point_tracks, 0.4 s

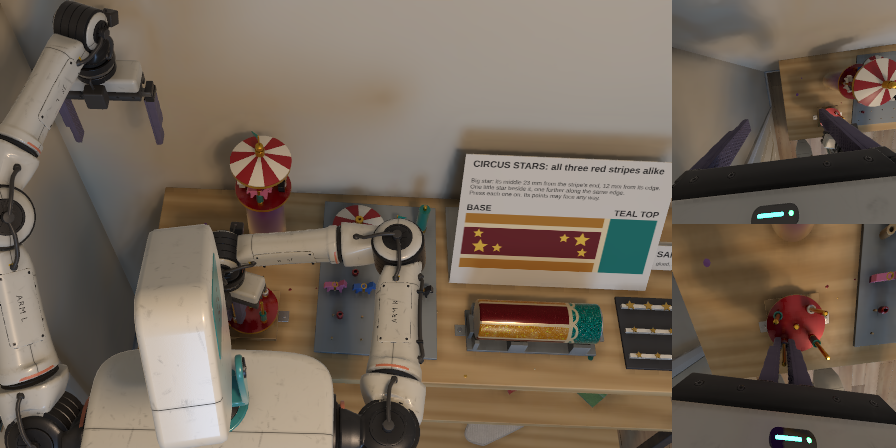R -200 180 1537, -2 51 86, 95 28 -14, 12. L -377 -156 1343, -3 51 86, 100 3 1, 128. Base. Camera 1483, 3 -51 -86
0: (228.7, 287.0, 1.434)
1: (226.9, 311.1, 1.539)
2: (242.1, 315.9, 1.534)
10: (101.9, 87.7, 1.240)
11: (160.8, 134.4, 1.344)
12: (75.3, 132.0, 1.342)
base: (0.000, 0.000, 0.000)

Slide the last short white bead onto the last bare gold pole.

0: (228.6, 286.7, 1.433)
1: (224.5, 310.0, 1.539)
2: (244.4, 316.4, 1.533)
10: (102.0, 87.7, 1.240)
11: (160.8, 134.4, 1.344)
12: (75.3, 132.0, 1.342)
